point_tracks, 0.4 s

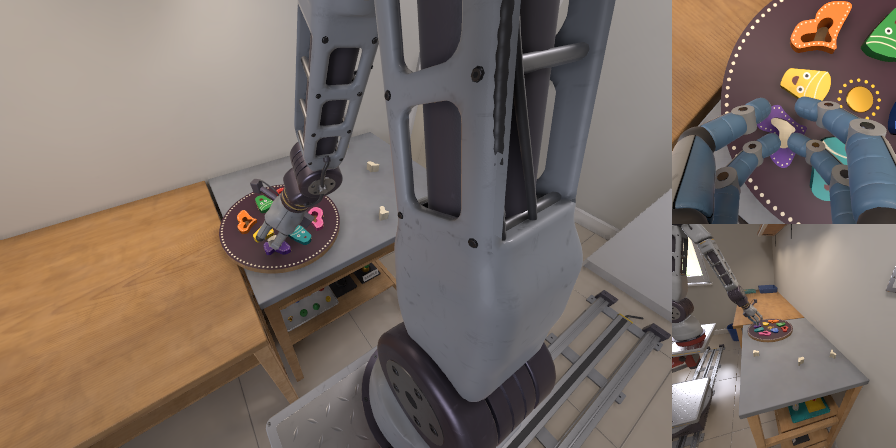R -153 26 606, -48 48 74, 32 -69 65, 19, tips 18 -18 146, 18 17 147, -18 10 147, -18 -11 147. Camera 517, 0 -70 -72
0: (288.4, 207.8, 0.517)
1: (267.6, 239.7, 0.593)
2: (275.5, 228.0, 0.618)
3: (0.018, -0.018, 0.146)
4: (0.018, 0.017, 0.147)
5: (-0.018, 0.010, 0.147)
6: (-0.018, -0.011, 0.147)

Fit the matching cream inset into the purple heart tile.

0: (287.2, 207.7, 0.517)
1: (266.2, 239.3, 0.593)
2: (274.3, 227.6, 0.618)
4: (0.018, 0.018, 0.147)
5: (-0.018, 0.000, 0.143)
6: (-0.018, -0.002, 0.144)
